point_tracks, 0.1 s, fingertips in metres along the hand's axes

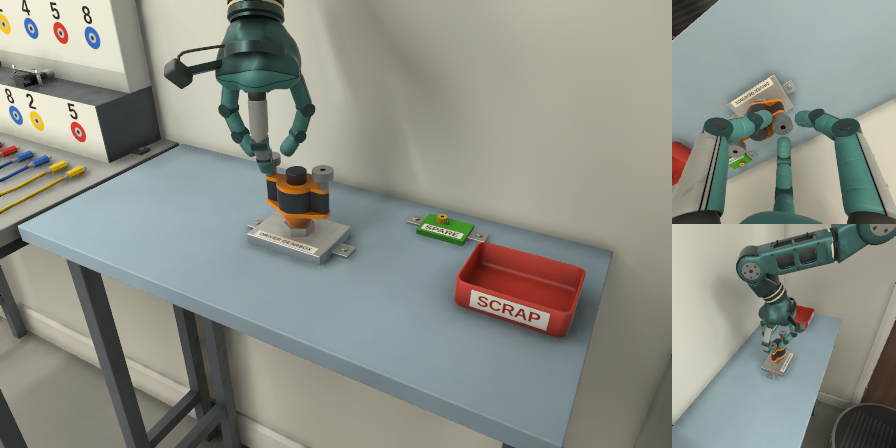R -83 -91 679, 1 78 63, 0 -63 78, 33, tips 0 -25 153, 21 12 152, -21 12 153. Base. Camera 393, -1 -85 -52
0: (257.5, 54.2, 0.604)
1: (265.1, 160.5, 0.659)
2: (269.2, 137.9, 0.700)
3 thumb: (0.000, -0.025, 0.153)
4 index: (0.021, 0.012, 0.152)
5 middle: (-0.021, 0.012, 0.153)
base: (0.000, 0.000, 0.000)

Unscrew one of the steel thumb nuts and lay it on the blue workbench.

0: (251.1, 53.9, 0.605)
1: (255.1, 159.6, 0.662)
2: (280.0, 138.9, 0.697)
5 middle: (-0.021, 0.013, 0.153)
